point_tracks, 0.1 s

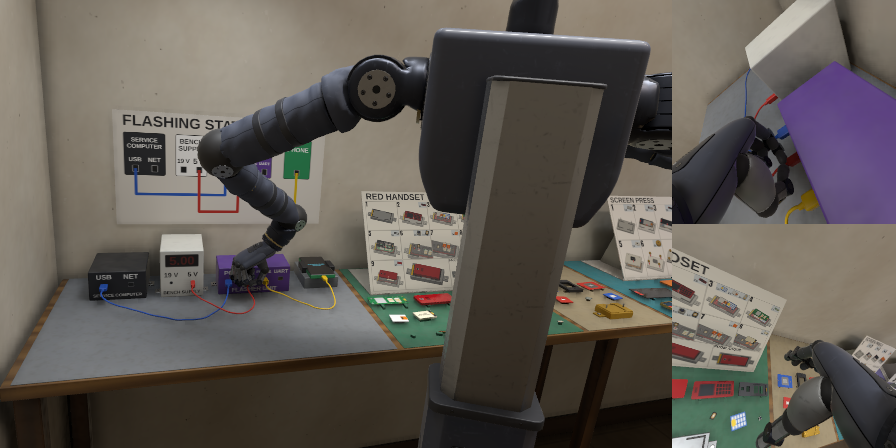R 480 -69 1230, -9 96 27, 18 -25 95, 96, tips 15 -12 123, 21 106 124, 4 106 125, -13 107 122, -28 104 102. L -230 166 1226, -9 95 30, 95 -1 32, 0, tips 16 -37 106, 19 -52 109, 7 -45 65, -10 -42 58, -22 -41 53. Base. Camera 1341, 8 -96 -27
0: (528.8, 150.1, 1.197)
1: (524.2, 201.0, 1.174)
2: (515.8, 192.2, 1.285)
3: (0.015, -0.012, 0.123)
4: (0.021, 0.106, 0.124)
5: (0.004, 0.106, 0.125)
6: (-0.013, 0.107, 0.122)
7: (-0.028, 0.104, 0.102)
10: (247.8, 243.7, 1.191)
11: (249.9, 287.0, 1.229)
12: (242.1, 287.4, 1.223)
13: (0.016, -0.037, 0.106)
14: (0.019, -0.052, 0.109)
15: (0.007, -0.045, 0.065)
16: (-0.010, -0.042, 0.058)
17: (-0.022, -0.041, 0.053)
base: (0.000, 0.000, 0.000)

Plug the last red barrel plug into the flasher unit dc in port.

0: (528.2, 150.3, 1.200)
1: (523.6, 201.1, 1.177)
2: (515.2, 192.4, 1.287)
10: (247.6, 242.7, 1.197)
11: (249.8, 285.7, 1.236)
12: (242.1, 286.1, 1.230)
13: (0.019, -0.051, 0.098)
14: (0.023, -0.039, 0.100)
15: (0.007, -0.045, 0.064)
16: (-0.010, -0.043, 0.056)
17: (-0.021, -0.041, 0.052)
